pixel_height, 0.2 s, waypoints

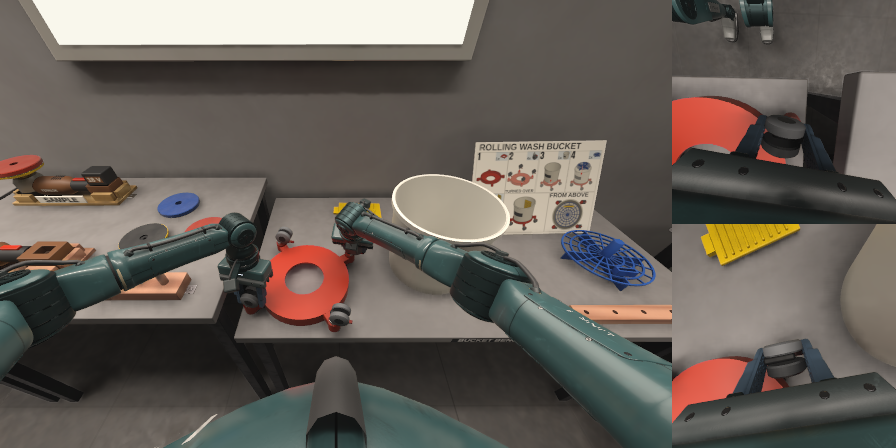R 57 563 528, 10 90 42, 98 -1 -21, 47. L -213 564 349, -4 98 -17, -98 0 21, 47. Base. Head 0 42. Camera 631, 0 66 75, 100 0 0

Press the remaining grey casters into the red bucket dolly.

R354251047499500500490 L252302050499500500490 B500500500 E500500
